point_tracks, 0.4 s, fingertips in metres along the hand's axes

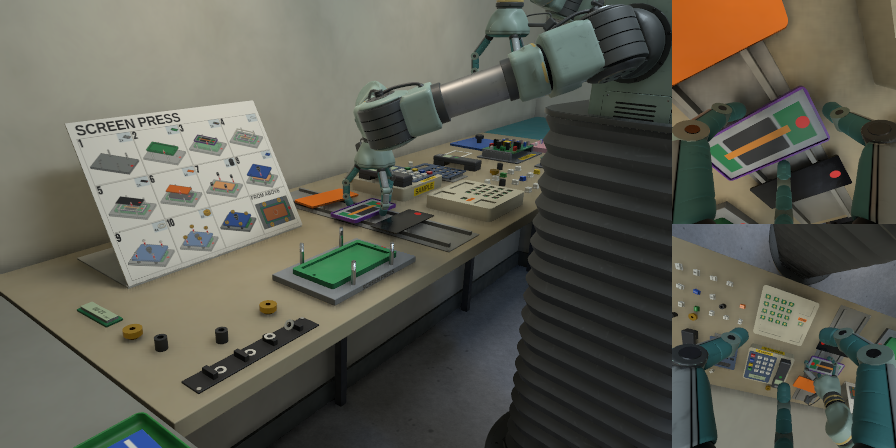R 382 -334 1282, 0 94 34, -79 20 -57, 89, tips 0 -53 147, 46 26 146, -46 26 146. L 89 -51 1337, 0 94 34, 65 -25 72, 96, tips 0 57 147, 48 -28 147, -48 -28 147. Base. Camera 1229, 0 -94 -34
0: (506.9, 21.4, 1.242)
1: (516.0, 75.8, 1.313)
2: (486.3, 78.4, 1.251)
3 thumb: (0.000, -0.053, 0.147)
4 index: (0.046, 0.026, 0.146)
5 middle: (-0.046, 0.026, 0.146)
10: (373.8, 152.3, 1.296)
11: (386.6, 196.4, 1.378)
12: (357.3, 207.4, 1.295)
13 thumb: (0.000, 0.057, 0.147)
14 index: (0.048, -0.028, 0.147)
15 middle: (-0.048, -0.028, 0.147)
base: (0.000, 0.000, 0.000)

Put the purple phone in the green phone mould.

0: (507.0, 21.4, 1.241)
1: (516.1, 75.8, 1.313)
2: (486.2, 78.4, 1.250)
3 thumb: (0.000, -0.052, 0.147)
10: (373.8, 153.8, 1.297)
11: (385.8, 197.9, 1.377)
12: (358.2, 208.5, 1.299)
13 thumb: (0.000, 0.052, 0.147)
14 index: (0.045, -0.026, 0.147)
15 middle: (-0.045, -0.026, 0.147)
